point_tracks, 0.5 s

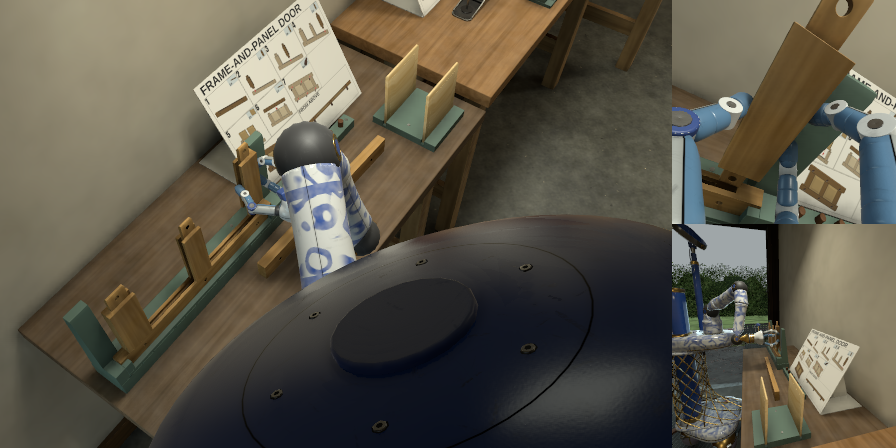R -164 -92 1322, -83 -45 32, 56 -68 48, 45, tips 0 -37 147, 21 17 144, -21 17 144. Base. Camera 1242, 0 -57 -82
0: (301.8, 203.8, 1.284)
1: (242.3, 187.5, 1.307)
2: (262.4, 166.4, 1.338)
3: (0.000, -0.037, 0.147)
4: (0.021, 0.017, 0.144)
5: (-0.021, 0.017, 0.144)
base: (0.000, 0.000, 0.000)

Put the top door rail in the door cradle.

0: (301.8, 205.5, 1.294)
1: (244.8, 186.8, 1.318)
2: (259.9, 170.4, 1.342)
3: (0.000, -0.021, 0.142)
4: (0.016, 0.007, 0.141)
5: (-0.017, 0.007, 0.141)
